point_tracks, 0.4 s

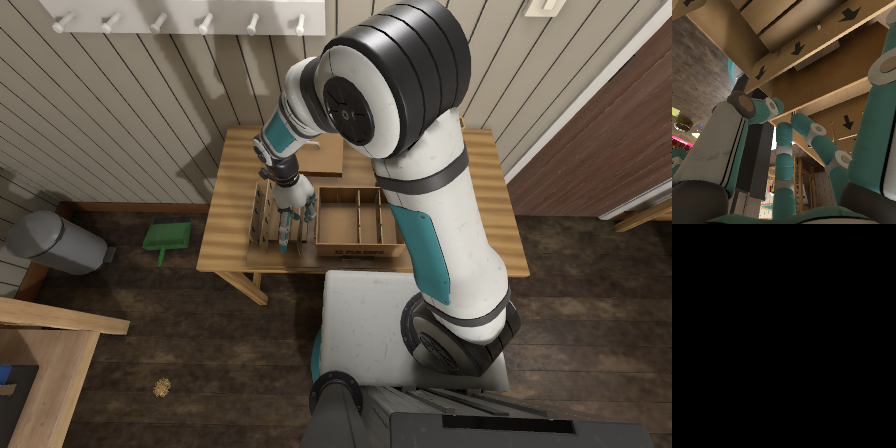R -95 -23 816, 13 57 81, 99 -6 -12, 14, tips 0 -15 146, 113 -37 129, 9 12 147, -9 12 147, -112 -36 129. Base. Camera 902, 0 -42 -91
0: (290.0, 186.2, 0.719)
1: (295.1, 215.2, 0.818)
2: (307.0, 214.4, 0.814)
3: (0.000, -0.015, 0.146)
4: (0.113, -0.037, 0.129)
5: (0.009, 0.012, 0.147)
6: (-0.009, 0.012, 0.147)
7: (-0.112, -0.036, 0.129)
base: (0.000, 0.000, 0.000)

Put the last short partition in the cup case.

0: (257.7, 190.4, 0.732)
1: (263.6, 215.0, 0.838)
2: (275.5, 214.8, 0.836)
4: (0.112, -0.036, 0.130)
5: (0.010, 0.013, 0.147)
6: (-0.009, 0.013, 0.147)
